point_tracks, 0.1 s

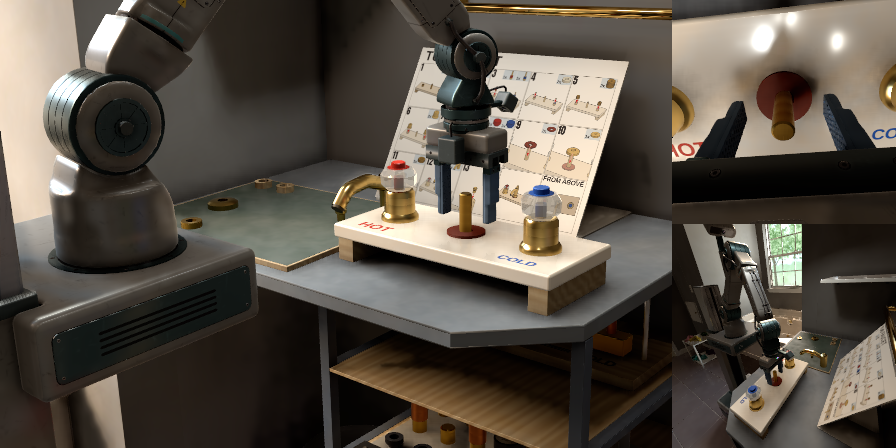R 188 -21 1389, 5 95 30, 71 18 -68, 69. Base. Camera 496, -4 -95 -30
0: (465.1, 126.6, 1.353)
1: (441.2, 203.3, 1.420)
2: (491.1, 213.8, 1.359)
base: (0.000, 0.000, 0.000)

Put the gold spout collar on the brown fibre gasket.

0: (458.0, 92.0, 1.347)
1: (433.3, 170.4, 1.414)
2: (485.2, 179.8, 1.352)
